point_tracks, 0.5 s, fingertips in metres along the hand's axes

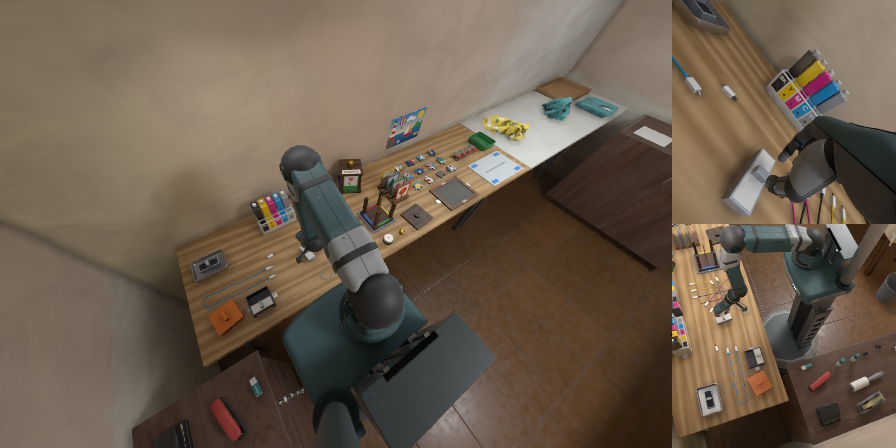R -141 104 1055, 9 50 86, -60 -66 44, 12, tips 16 27 124, 16 67 124, 6 43 74. Base. Camera 1016, 0 -55 -83
0: (299.4, 233.3, 0.952)
1: (307.0, 247.5, 1.048)
2: (303.2, 242.6, 1.063)
3 thumb: (0.016, 0.027, 0.124)
4 index: (0.016, 0.067, 0.124)
5 middle: (0.006, 0.043, 0.074)
base: (0.000, 0.000, 0.000)

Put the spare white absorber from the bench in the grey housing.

0: (300.1, 236.7, 0.970)
1: (307.5, 250.4, 1.066)
2: (303.7, 245.4, 1.081)
3 thumb: (0.015, 0.028, 0.124)
4 index: (0.015, 0.066, 0.126)
5 middle: (0.006, 0.043, 0.075)
